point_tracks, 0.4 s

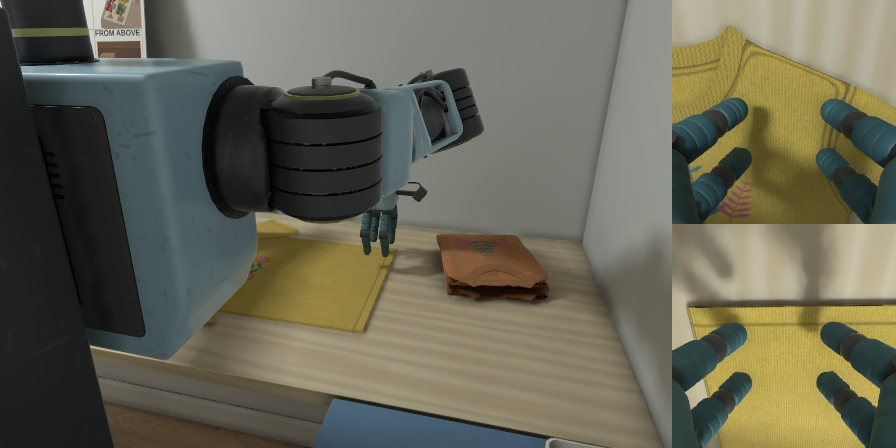R 90 39 1006, 2 93 38, -28 37 -88, 44, tips 19 -30 131, 19 30 131, -19 30 131, -19 -30 131. L -256 6 1103, 2 92 38, 29 -37 88, 43, tips 19 30 131, 19 -30 131, -19 -30 131, -19 30 131. Base. Camera 465, -2 -93 -38
0: (379.4, 186.2, 0.961)
1: (381.7, 235.7, 1.035)
2: (375.3, 248.2, 0.978)
3: (0.019, -0.030, 0.131)
4: (0.019, 0.030, 0.131)
5: (-0.019, 0.030, 0.131)
6: (-0.019, -0.030, 0.131)
10: (215.6, 174.5, 1.057)
11: (228.4, 220.5, 1.131)
12: (214.6, 231.0, 1.075)
13: (0.019, 0.030, 0.131)
14: (0.019, -0.030, 0.131)
15: (-0.019, -0.030, 0.131)
16: (-0.019, 0.030, 0.131)
base: (0.000, 0.000, 0.000)

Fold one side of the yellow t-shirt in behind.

0: (377.0, 194.1, 0.967)
1: (379.4, 242.6, 1.041)
2: (372.9, 255.5, 0.984)
10: (215.1, 181.7, 1.064)
11: (228.0, 226.9, 1.138)
12: (214.1, 237.8, 1.082)
13: (0.019, 0.031, 0.131)
